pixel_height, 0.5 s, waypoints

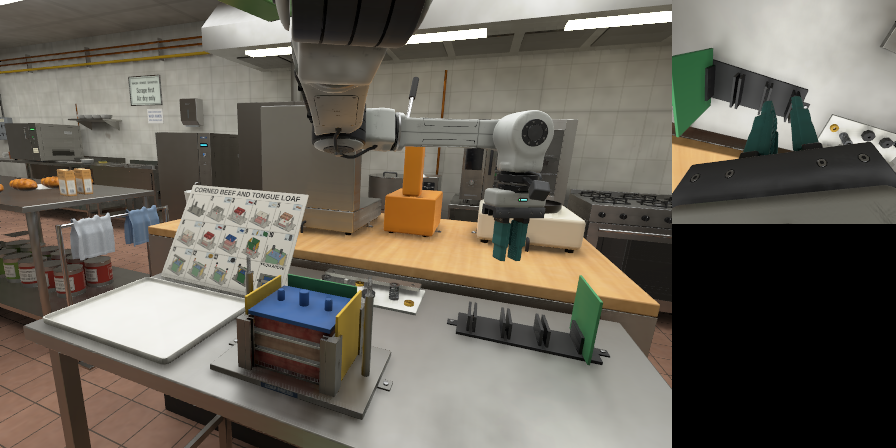R 334 194 637, 0 100 -1, -99 0 -11, 20. Base. Camera 400, 1 22 98, 100 -3 0

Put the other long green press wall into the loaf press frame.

R587263189501557499500 B500500500
